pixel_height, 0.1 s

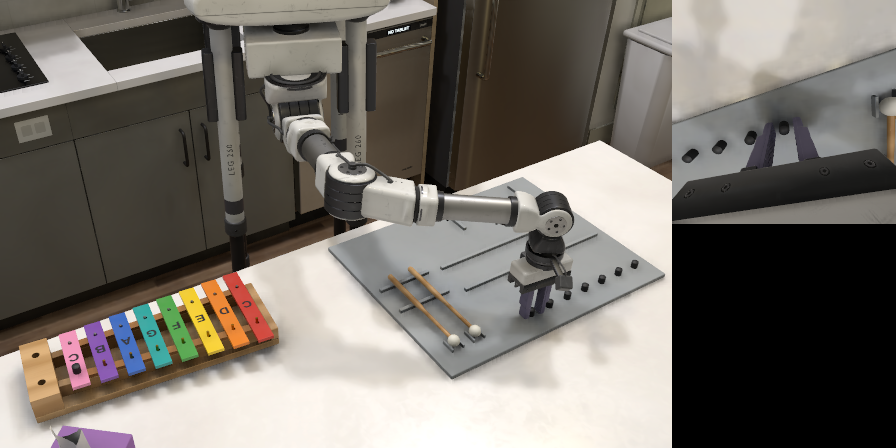R 380 1014 1117, -1 100 -1, -90 -2 -43, 26. Base. Camera 1041, 0 59 81, 100 0 0

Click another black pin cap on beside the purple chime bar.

R531309024
